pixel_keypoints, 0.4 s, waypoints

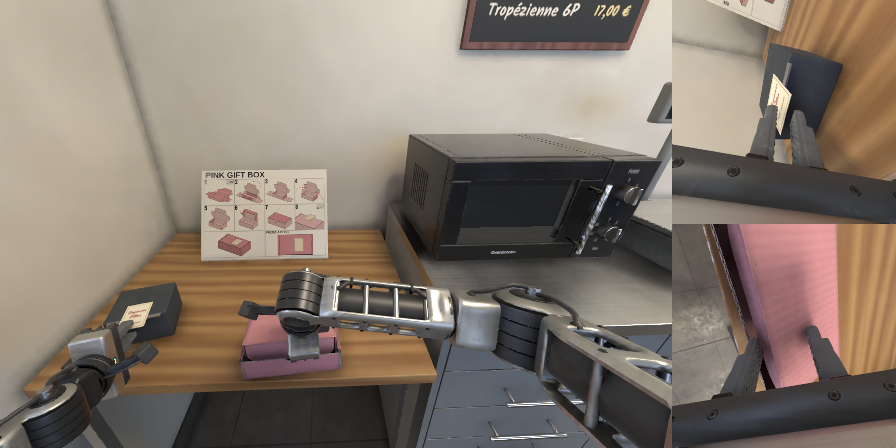R -65 223 538, -8 59 80, -14 -81 57, 48. L -419 216 548, -28 -16 95, 8 98 19, 16. Base. Camera 521, 0 -89 -45

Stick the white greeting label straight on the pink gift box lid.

R465652521469712504465654515 L265703541297656530295643536 B500500500
